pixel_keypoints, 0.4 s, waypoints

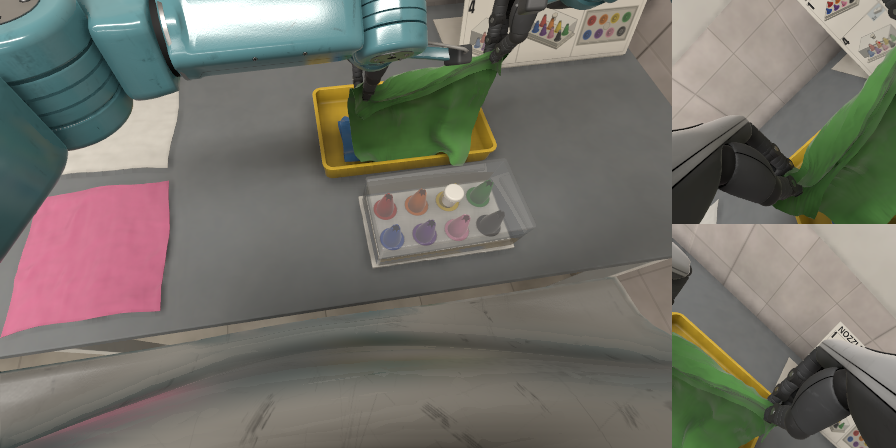R 233 -260 474, -1 36 93, -14 -92 35, 0, tips 16 34 124, 22 46 124, 5 44 124. L 46 -215 510, -1 36 93, 14 92 -36, 0, tips 16 -38 125, 21 -50 126, 5 -48 125. Base. Head -9 66. Camera 546, 0 -41 -91

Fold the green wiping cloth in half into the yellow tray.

R696118539652238532648225531t502530486i496480489m501493495 L534185537526298531524283530t504465482i497523488m500511493 B500500500 E500500
